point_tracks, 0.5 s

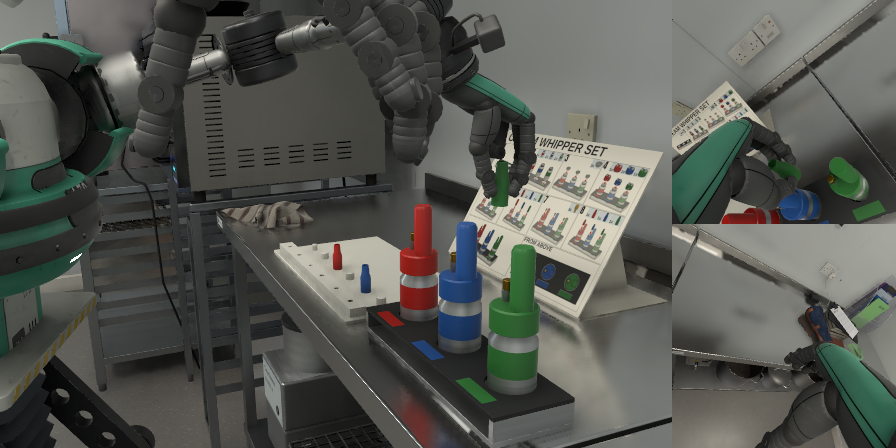R -27 -42 285, 3 97 24, 99 1 -14, 96, tips 15 -12 123, 21 106 124, 4 106 125, -13 107 122, -28 104 102. L 192 -46 754, 3 97 25, -91 13 -40, 10, tips 15 -35 124, 24 -60 125, 5 -60 125, -10 -43 56, -22 -42 51. Base. Camera 426, -3 -97 -25
0: (260.7, -174.0, 0.256)
1: (150.8, 130.5, 0.293)
2: (406.6, 127.5, 0.277)
3: (0.015, -0.012, 0.123)
4: (0.021, 0.106, 0.124)
5: (0.004, 0.106, 0.125)
6: (-0.013, 0.107, 0.122)
7: (-0.028, 0.104, 0.102)
10: (501.9, 79.6, 0.724)
11: (488.2, 185.6, 0.748)
12: (508.9, 182.8, 0.760)
13: (0.015, -0.035, 0.124)
14: (0.024, -0.060, 0.125)
15: (0.005, -0.060, 0.125)
16: (-0.010, -0.043, 0.056)
17: (-0.022, -0.042, 0.051)
base: (0.000, 0.000, 0.000)

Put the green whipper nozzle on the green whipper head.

0: (259.8, -175.2, 0.256)
1: (150.4, 128.8, 0.293)
2: (405.6, 125.6, 0.278)
10: (511.2, 143.3, 0.723)
11: (500.7, 246.8, 0.749)
12: (514.4, 244.3, 0.757)
13: (0.018, -0.061, 0.113)
14: (0.021, -0.045, 0.120)
15: (0.005, -0.046, 0.118)
16: (-0.011, -0.044, 0.055)
17: (-0.021, -0.041, 0.051)
